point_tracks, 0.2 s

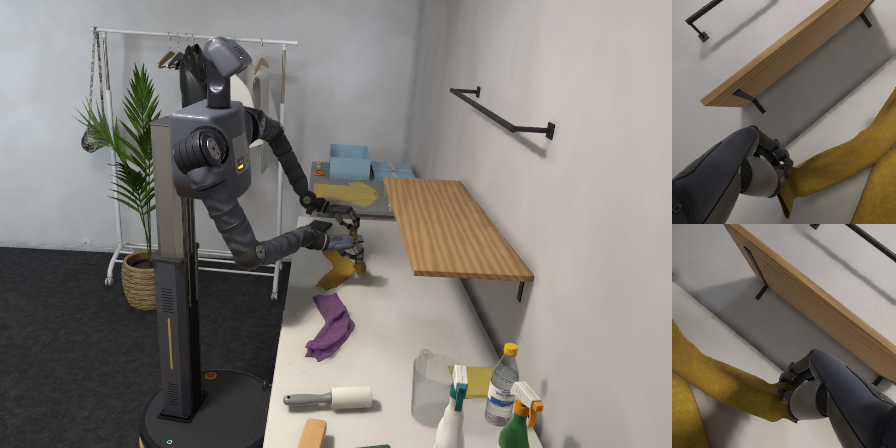R 72 128 2044, 51 76 41, 83 -55 -3, 0, tips 16 51 120, 21 60 126, 3 54 124, -13 52 122, -27 54 110. L 70 22 2323, 51 84 20, -84 43 33, 0, tips 14 -48 121, 22 -58 126, 3 -56 125, -13 -51 122, -27 -53 109. Base. Camera 1042, 6 -93 -35
0: (338.0, 233.7, 1.995)
1: (352.7, 260.1, 2.044)
2: (357.3, 257.1, 2.043)
3: (0.016, 0.051, 0.120)
4: (0.021, 0.060, 0.126)
5: (0.003, 0.054, 0.124)
6: (-0.013, 0.052, 0.122)
7: (-0.027, 0.054, 0.110)
10: (337.1, 203.8, 2.299)
11: (350.0, 229.5, 2.326)
12: (354.1, 227.4, 2.319)
13: (0.014, -0.048, 0.121)
14: (0.022, -0.058, 0.126)
15: (0.003, -0.056, 0.125)
16: (-0.013, -0.051, 0.122)
17: (-0.027, -0.053, 0.109)
base: (0.000, 0.000, 0.000)

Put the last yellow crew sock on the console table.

0: (333.3, 237.2, 1.999)
1: (348.3, 263.3, 2.049)
2: (352.9, 260.2, 2.048)
3: (0.022, 0.081, 0.099)
4: (0.020, 0.034, 0.114)
5: (0.005, 0.044, 0.119)
10: (333.2, 206.5, 2.303)
11: (346.3, 232.1, 2.329)
12: (350.4, 230.0, 2.322)
13: (0.021, -0.081, 0.099)
14: (0.019, -0.033, 0.113)
15: (0.004, -0.045, 0.119)
17: (-0.027, -0.054, 0.109)
